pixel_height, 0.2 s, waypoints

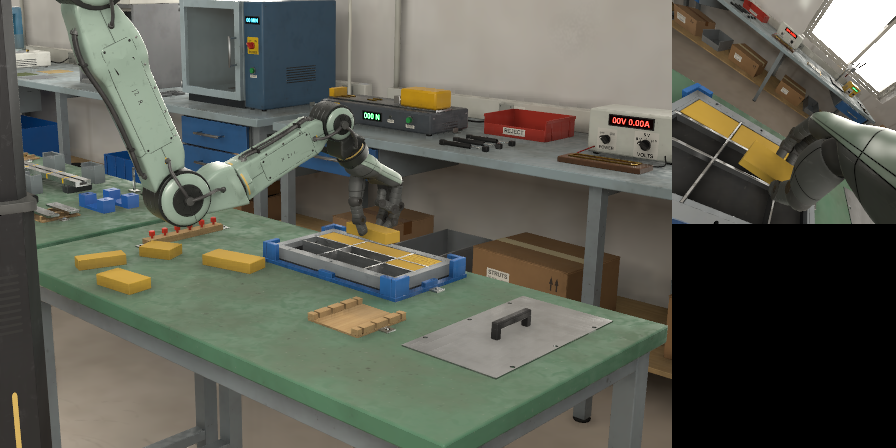R 79 515 1941, 0 100 -1, 79 0 61, 33, tips 19 30 148, 30 82 150, 8 82 149, -13 52 67. Base. Camera 624, 0 26 97, 100 0 0

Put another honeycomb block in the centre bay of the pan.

R366229089501487500486t501515497i499492498m500494498r500500500 B500500500
